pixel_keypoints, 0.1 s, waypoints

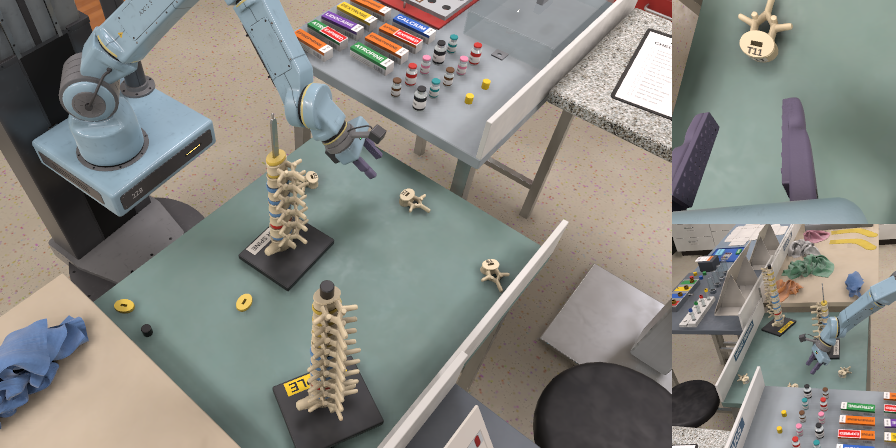R 71 -109 1198, 63 60 49, -25 76 -61, 48. Base. Camera 967, 2 -62 -78

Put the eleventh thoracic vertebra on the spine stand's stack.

R521388543560431534550464536 B500501500
